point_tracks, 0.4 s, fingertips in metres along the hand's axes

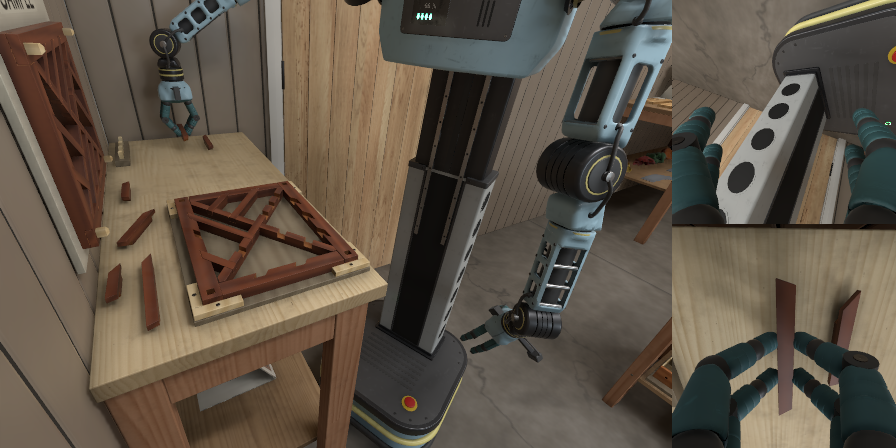R -448 -275 957, -6 85 52, 87 -22 45, 9, tips 19 -11 131, 19 14 131, -19 14 130, -19 -11 131. L 397 274 859, 1 37 93, -83 52 -21, 112, tips 19 66 131, 19 -66 131, -19 -66 131, -19 66 131. Base. Camera 1220, 6 -85 -52
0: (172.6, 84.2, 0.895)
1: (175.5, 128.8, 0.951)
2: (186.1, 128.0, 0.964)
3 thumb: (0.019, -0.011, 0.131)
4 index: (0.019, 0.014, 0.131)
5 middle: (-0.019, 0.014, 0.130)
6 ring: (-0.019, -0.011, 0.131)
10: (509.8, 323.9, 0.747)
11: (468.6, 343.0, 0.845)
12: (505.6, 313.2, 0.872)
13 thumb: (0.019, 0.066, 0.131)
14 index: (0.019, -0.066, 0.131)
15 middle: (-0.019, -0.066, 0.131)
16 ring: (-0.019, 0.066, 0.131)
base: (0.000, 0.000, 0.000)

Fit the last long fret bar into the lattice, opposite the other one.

0: (181.9, 86.1, 0.808)
1: (186.0, 134.9, 0.867)
2: (194.2, 134.4, 0.874)
3 thumb: (0.019, -0.001, 0.126)
4 index: (0.019, -0.002, 0.124)
5 middle: (-0.019, -0.002, 0.124)
6 ring: (-0.019, 0.003, 0.124)
10: (510.0, 324.0, 0.747)
11: (468.7, 343.0, 0.845)
12: (505.7, 313.2, 0.872)
